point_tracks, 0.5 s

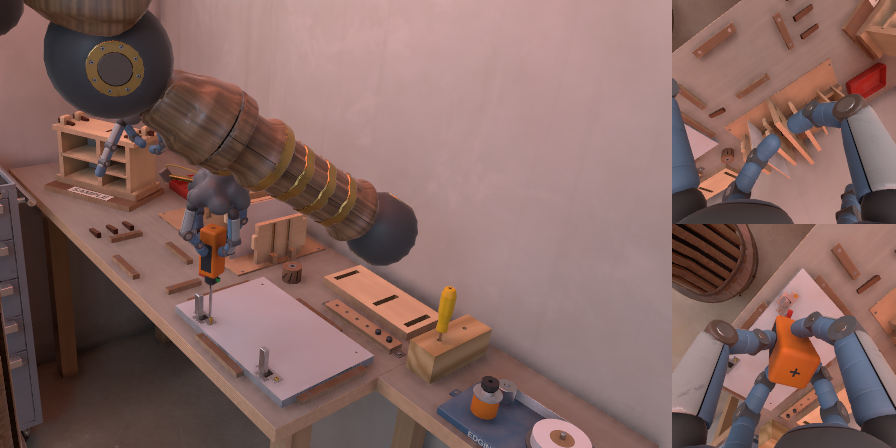R -254 47 1317, -17 86 49, 76 -20 62, 32, tips 0 -24 176, 33 -8 179, 15 28 177, -19 9 174. L -471 -188 1589, -2 74 67, -82 -39 41, 18, tips 0 19 163, 146 0 158, 0 -19 163, -145 0 159. Base. Camera 822, 10 -91 -41
0: (217.9, 195.1, 1.258)
1: (201.9, 248.5, 1.301)
2: (224.0, 242.9, 1.333)
3: (0.000, -0.024, 0.176)
4: (0.033, -0.008, 0.179)
5: (0.015, 0.028, 0.177)
6: (-0.019, 0.009, 0.174)
10: (138.3, 106.7, 1.508)
11: (141.9, 145.5, 1.597)
12: (152.6, 150.8, 1.581)
13: (0.000, 0.019, 0.163)
14: (0.146, 0.000, 0.158)
15: (0.000, -0.019, 0.163)
16: (-0.145, 0.000, 0.159)
base: (0.000, 0.000, 0.000)

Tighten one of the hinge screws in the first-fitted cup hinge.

0: (218.0, 199.6, 1.263)
1: (205.4, 251.9, 1.310)
2: (220.9, 247.9, 1.332)
3: (0.001, 0.013, 0.148)
4: (-0.028, 0.000, 0.128)
5: (0.000, -0.027, 0.129)
6: (0.027, 0.000, 0.131)
10: (138.6, 106.8, 1.509)
11: (142.2, 145.6, 1.597)
12: (152.9, 150.8, 1.581)
16: (-0.146, 0.000, 0.158)
